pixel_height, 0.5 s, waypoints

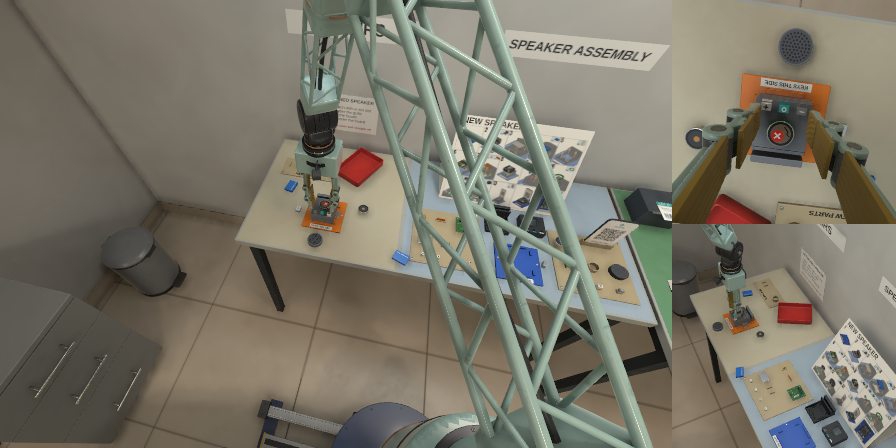R -47 802 663, 0 100 -1, -98 0 22, 58. Base. Camera 901, 0 81 58, 100 0 0

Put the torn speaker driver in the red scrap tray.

R324200078502500500500 B500500500
